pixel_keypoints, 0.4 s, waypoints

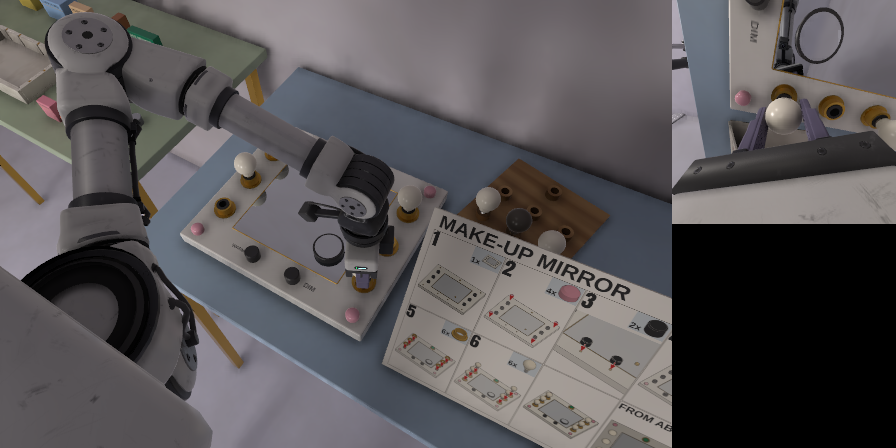R 47 74 787, 5 54 84, 10 -84 54, 44. Base. Camera 787, -6 -55 -83

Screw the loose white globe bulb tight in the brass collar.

R525507501527595495524533506 B500500500
